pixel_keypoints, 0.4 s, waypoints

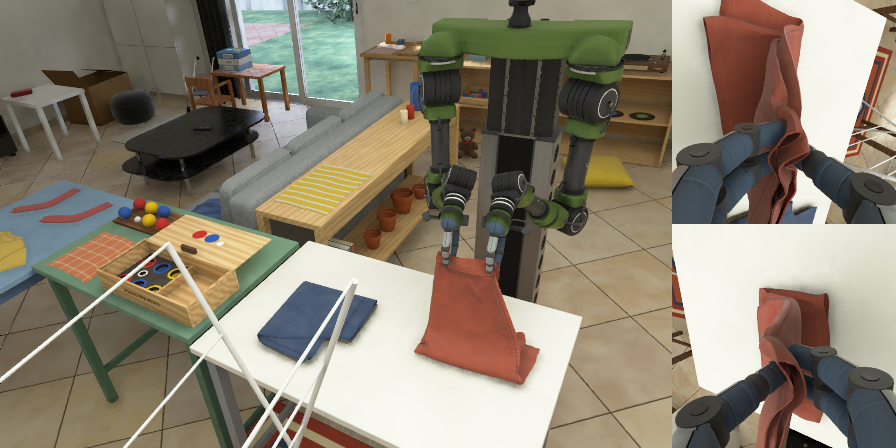R 308 100 1408, -9 99 13, 40 -8 91, 0, tips 0 -5 145, 12 10 148, -12 11 148. L 409 115 1339, -15 98 8, -44 1 -90, 0, tips 0 8 145, 12 -8 147, -12 -6 148. Base. Camera 1852, -9 -85 -52

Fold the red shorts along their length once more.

R614467483608532483609530483t500531479i500473485m500474486 L662474481653542481655541481t500470481i500524487m500526485 B500500500
